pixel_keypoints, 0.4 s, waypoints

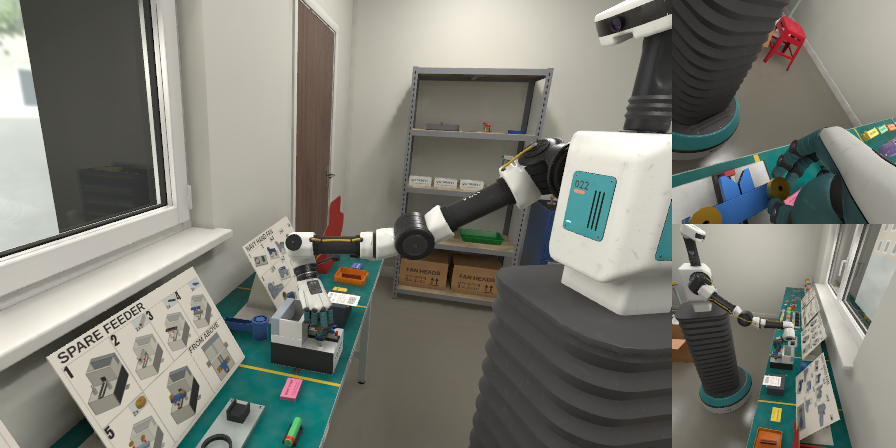R -44 285 1008, -4 96 28, 46 26 -85, 16, tips 14 32 123, 24 65 125, 6 63 124, -10 40 63, -21 40 56. Base. Camera 1424, 4 -96 -27

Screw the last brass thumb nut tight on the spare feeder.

R485595500484650495484657505t503517494i498490497m499492498r500500496l500501497 B500500500
